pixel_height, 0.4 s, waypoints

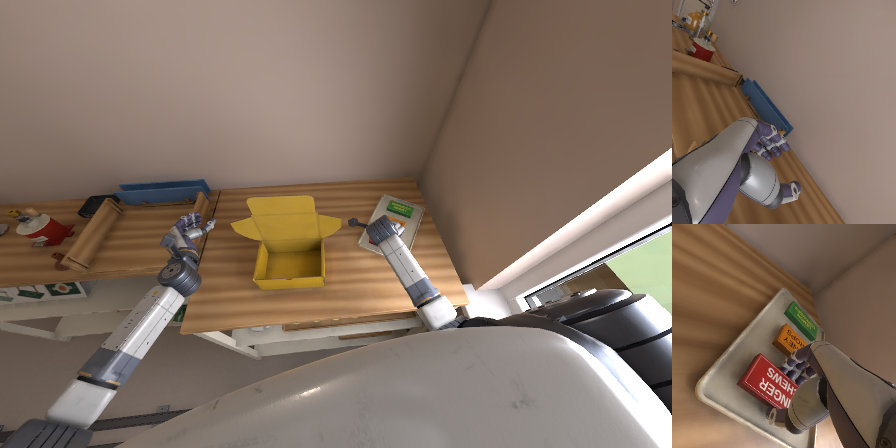R 189 719 457, 12 99 -6, 45 0 89, 46, tips 15 15 124, 21 76 126, 4 76 126, -13 76 122, -27 72 109. L -418 559 439, 32 26 91, 94 0 -33, 44, tips 15 -17 125, 21 -76 125, 4 -76 126, -13 -77 121, -27 -79 109. Base. Head -18 53. Camera 740, 0 80 60, 100 0 0

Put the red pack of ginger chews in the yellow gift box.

R383232083500487500485t500508499i500496499m500498499r500499499l500500500 L203218181500500500501t500500500i500500500m500500500r500501500 E500500
